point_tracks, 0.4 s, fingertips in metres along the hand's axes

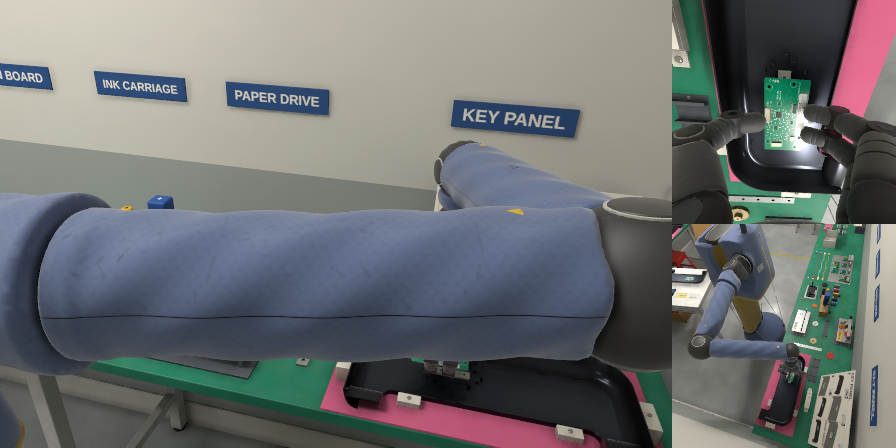R 190 238 931, -2 89 45, -24 43 -87, 42, tips 0 -33 159, 15 32 160, -15 32 160. Base. Camera 680, 2 -89 -45
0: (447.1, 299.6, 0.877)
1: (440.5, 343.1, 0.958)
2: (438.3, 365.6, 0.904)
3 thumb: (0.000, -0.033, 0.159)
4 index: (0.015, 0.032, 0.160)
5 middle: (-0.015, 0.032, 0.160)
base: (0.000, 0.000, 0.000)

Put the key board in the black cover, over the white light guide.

0: (445.9, 305.1, 0.883)
1: (439.2, 350.7, 0.957)
2: (437.6, 367.9, 0.916)
3 thumb: (0.000, -0.028, 0.157)
4 index: (0.015, 0.028, 0.159)
5 middle: (-0.015, 0.028, 0.159)
